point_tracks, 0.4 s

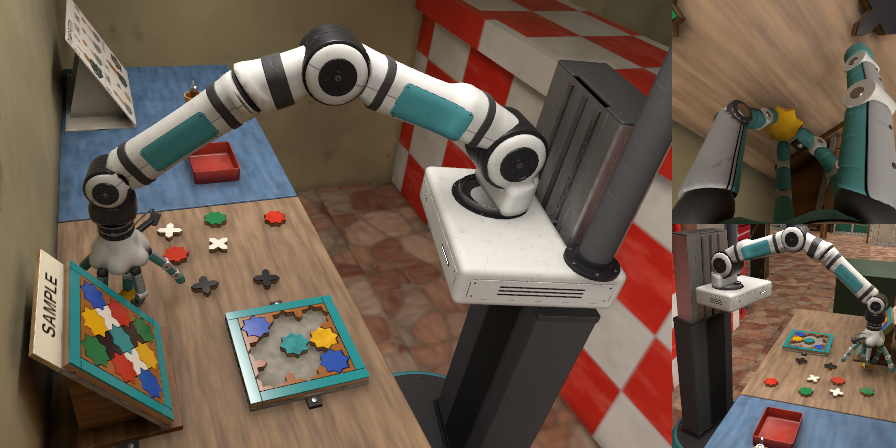R -394 133 1069, -10 80 58, 21 59 -78, 35, tips 0 -25 146, 97 -31 141, 15 19 146, -17 22 147, -97 -32 141. Base. Camera 814, 10 -80 -58
0: (117.9, 243.6, 0.998)
1: (126.6, 283.7, 1.090)
2: (124.4, 303.7, 1.047)
3: (0.000, -0.025, 0.146)
4: (0.097, -0.031, 0.141)
5: (0.015, 0.019, 0.146)
6: (-0.017, 0.022, 0.147)
7: (-0.097, -0.032, 0.141)
base: (0.000, 0.000, 0.000)

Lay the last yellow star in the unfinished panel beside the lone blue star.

0: (155.3, 232.0, 0.989)
1: (159.3, 276.2, 1.074)
2: (161.7, 290.2, 1.045)
3: (0.000, -0.021, 0.144)
4: (0.094, -0.031, 0.143)
5: (0.012, 0.016, 0.144)
6: (-0.013, 0.017, 0.145)
7: (-0.091, -0.030, 0.144)
